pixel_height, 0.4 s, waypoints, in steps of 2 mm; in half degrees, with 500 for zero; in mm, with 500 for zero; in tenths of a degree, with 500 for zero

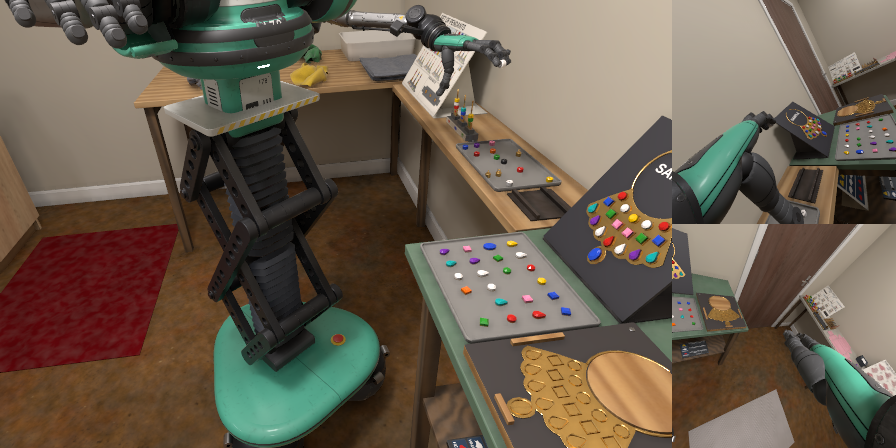R -226 71 418, 0 100 0, 70 0 -72, 30, tips 55 104 74, 27 143 97, 5 153 102, -18 145 97, -40 123 85. L 282 288 984, 21 83 -52, -56 54 63, 96, tips 15 36 106, 22 -130 107, 3 -130 108, -13 -131 105, -31 -125 83. Base. Camera 1334, -2 55 84, 100 4 0

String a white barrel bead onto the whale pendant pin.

R087042632500500500499t500500500i500500500m500500499r500500500l500500500 L467090509535504510500t500500500i478507501m522498497l500500500 B500500500
